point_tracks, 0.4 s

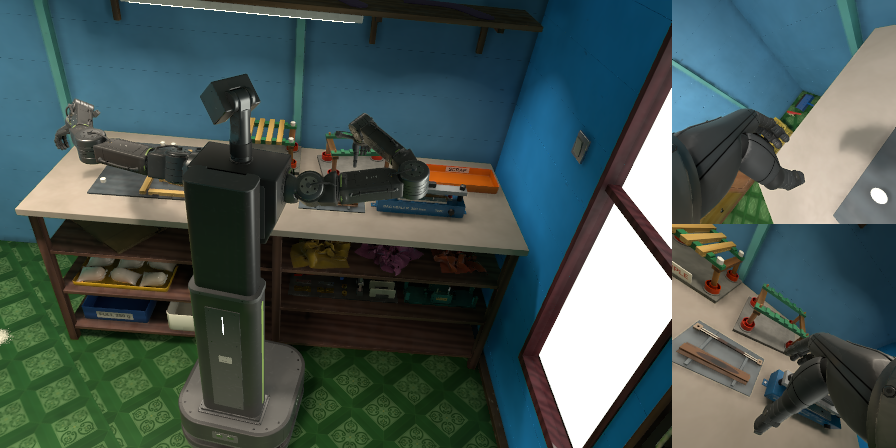R 78 -242 1865, -8 80 59, 19 -57 80, 81, tips 13 -10 103, 18 89 104, 3 90 105, -11 90 102, -24 88 86. L -1021 -298 1955, -7 80 59, 96 22 -18, 42, tips 13 -12 105, 18 -66 106, 3 -67 106, -10 -67 102, -23 -68 92. Base. Camera 1184, 8 -80 -59
0: (359.7, 128.0, 1.794)
1: (353.9, 164.1, 1.825)
2: (358.1, 151.4, 1.905)
3: (0.013, -0.010, 0.103)
4: (0.018, 0.089, 0.104)
5: (0.003, 0.090, 0.105)
6: (-0.011, 0.090, 0.102)
7: (-0.024, 0.088, 0.086)
10: (63.8, 117.4, 1.884)
11: (78.4, 147.6, 1.949)
12: (64.5, 144.5, 1.961)
13: (0.013, -0.012, 0.105)
14: (0.018, -0.066, 0.106)
15: (0.003, -0.067, 0.106)
16: (-0.010, -0.067, 0.102)
17: (-0.023, -0.068, 0.092)
base: (0.000, 0.000, 0.000)

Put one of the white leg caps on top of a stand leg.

10: (83.3, 134.0, 1.944)
11: (94.9, 163.8, 2.003)
12: (84.8, 158.7, 2.027)
14: (0.018, -0.066, 0.105)
15: (0.003, -0.066, 0.106)
